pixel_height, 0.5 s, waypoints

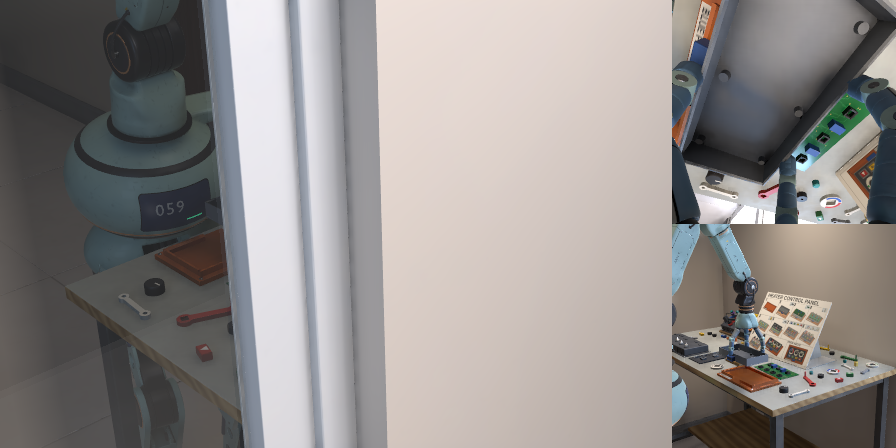R -140 805 1774, 2 100 0, 66 -1 -75, 118, tips 0 -76 146, 51 35 149, -52 35 149. Base. Camera 905, -2 44 90, 100 4 0

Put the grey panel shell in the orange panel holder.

R237218068500499501485t500518503i492490501m508490501
